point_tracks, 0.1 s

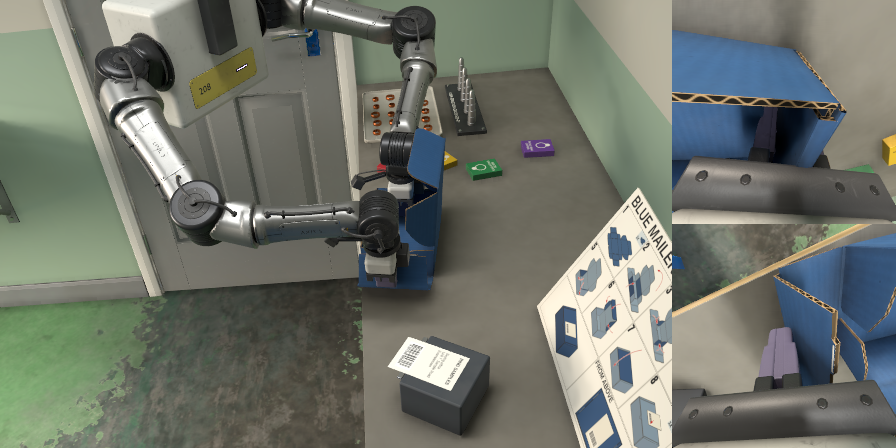R 98 109 1346, 13 70 70, 18 -71 68, 0. L 160 -39 1598, 14 69 71, 17 -72 67, 17. Base. Camera 1776, -11 -80 -59
0: (380.0, 236.7, 1.262)
1: (384.8, 282.8, 1.339)
2: (386.1, 274.9, 1.353)
10: (400.2, 167.5, 1.513)
11: (404.9, 200.7, 1.611)
12: (403.1, 212.0, 1.586)
base: (0.000, 0.000, 0.000)

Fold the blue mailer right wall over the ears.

0: (381.7, 210.4, 1.277)
1: (383.7, 270.0, 1.326)
2: (388.0, 250.1, 1.372)
10: (399.9, 171.2, 1.521)
11: (404.5, 203.6, 1.619)
12: (402.9, 214.4, 1.596)
